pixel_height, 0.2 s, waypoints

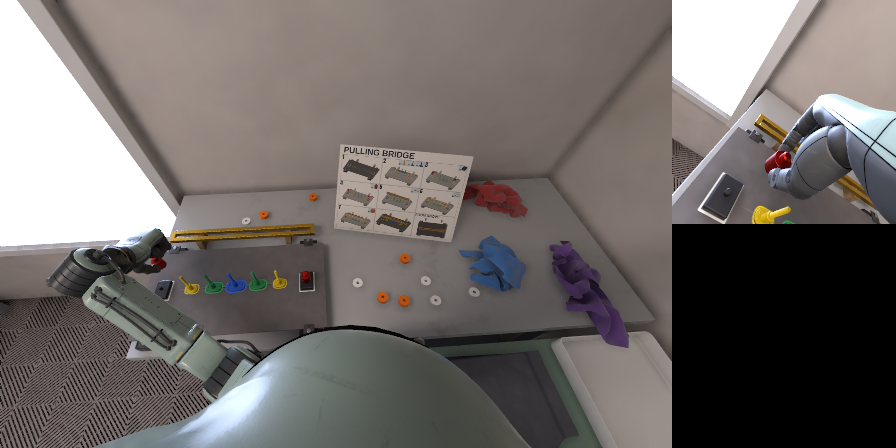R -489 665 380, -2 99 11, -8 -11 99, 11, tips 20 34 149, 21 76 150, 8 53 76, -13 52 68. Base. Head 10 53. Camera 828, 0 80 61, 100 0 0

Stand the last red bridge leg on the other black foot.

R148273143499499500489t502516496i503486495m500500500r500500500 E499500
